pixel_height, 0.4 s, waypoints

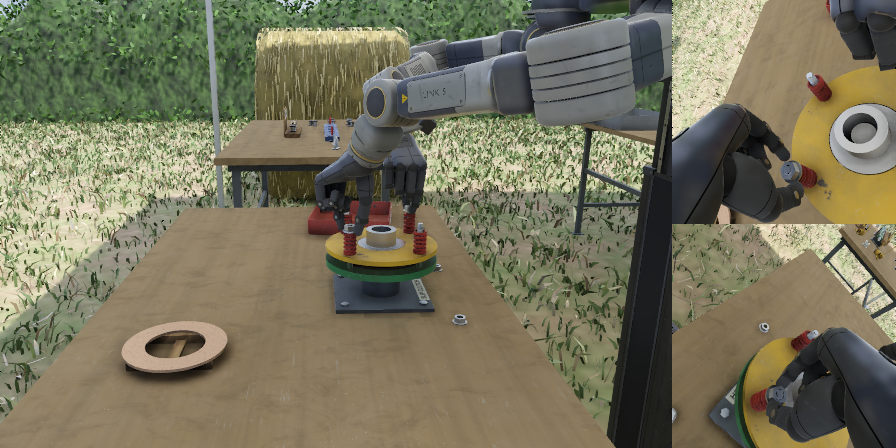R 137 271 1053, 0 100 0, 24 0 -97, 5, tips 15 32 124, 15 61 125, 6 43 69, -10 41 61, -21 40 55. L 21 273 931, 0 100 0, 64 0 -77, 13, tips 15 -27 124, 15 -67 125, 6 -44 74, -10 -41 65, -22 -40 58. Base. Camera 424, 0 28 96, 100 1 0

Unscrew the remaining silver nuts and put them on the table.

R409205152501430500495t500505499i501491497m500500500r500500500l500500500 L348223152500570500499t500500500i500500500m500500500r500501500l501501501 B500500500
